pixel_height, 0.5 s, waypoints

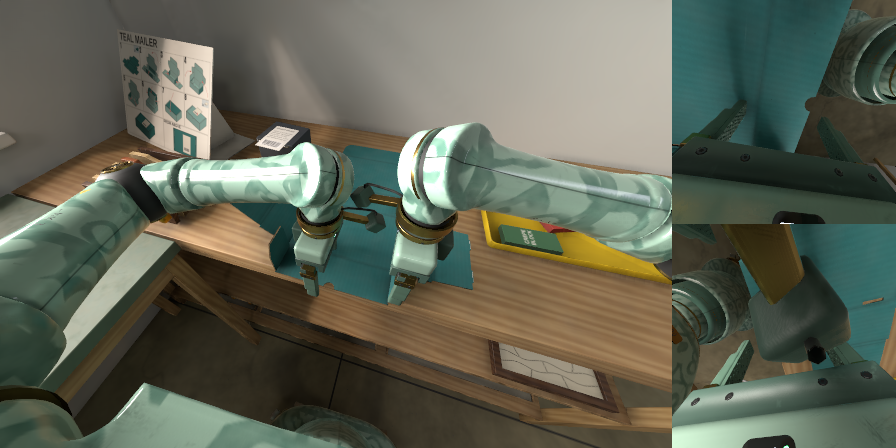R 109 344 183, 0 100 -1, 30 1 95, 90. L -25 391 220, -1 100 -4, -29 -4 -95, 100. Base. Head 14 50. Camera 408, 0 77 64, 100 0 0

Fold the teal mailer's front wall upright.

R400259062500499501500 L322267009497500501501 B500500500
